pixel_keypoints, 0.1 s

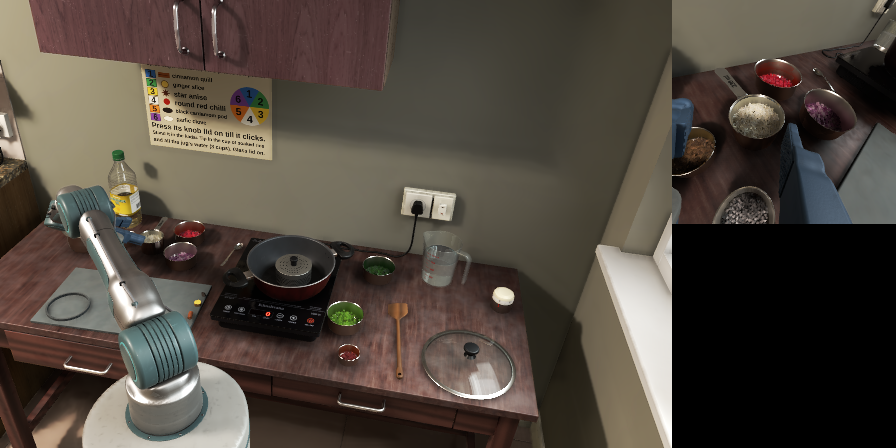R -622 48 1831, 68 29 67, 49 50 -71, 90. Base. Camera 1142, 5 -84 -54

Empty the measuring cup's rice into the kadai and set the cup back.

R276511508307514508315541508 B500500500
